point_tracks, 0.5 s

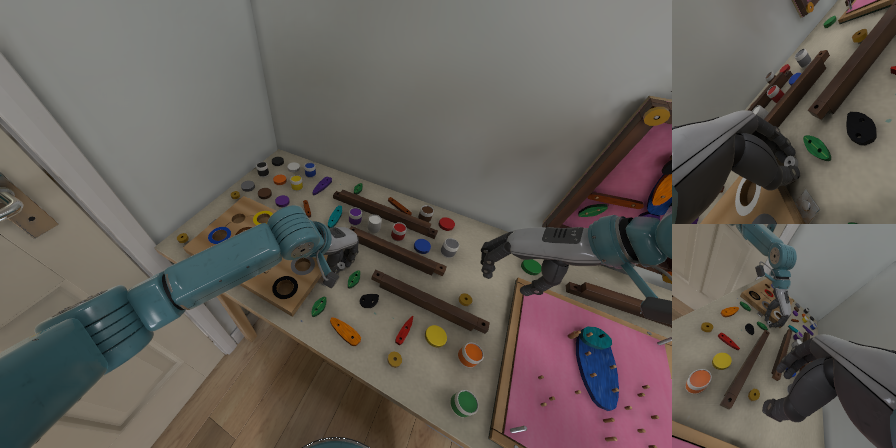R 290 92 463, 0 66 75, -77 -48 42, 44, tips 15 17 125, 23 75 125, 6 76 126. L 12 93 636, 0 66 75, -67 56 -49, 14, tips 15 -31 124, 24 -59 126, 7 -61 125. Base. Head 0 49. Camera 554, 0 -66 -75
0: (549.5, 232.5, 0.373)
1: (527.6, 288.7, 0.450)
2: (488.4, 267.3, 0.477)
3: (0.015, 0.017, 0.125)
4: (0.023, 0.075, 0.125)
5: (0.006, 0.076, 0.126)
10: (341.3, 229.8, 0.546)
11: (335.4, 267.9, 0.628)
12: (345.2, 258.7, 0.645)
13: (0.015, -0.031, 0.124)
14: (0.024, -0.059, 0.126)
15: (0.007, -0.061, 0.125)
base: (0.000, 0.000, 0.000)
head: (0.000, 0.849)

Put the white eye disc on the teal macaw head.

0: (549.4, 232.3, 0.373)
1: (527.6, 288.5, 0.450)
2: (488.4, 267.2, 0.477)
10: (341.4, 217.4, 0.519)
11: (337.4, 256.9, 0.604)
12: (343.5, 251.3, 0.614)
13: (0.015, -0.036, 0.124)
14: (0.024, -0.056, 0.125)
15: (0.007, -0.059, 0.125)
head: (-0.001, 0.849)
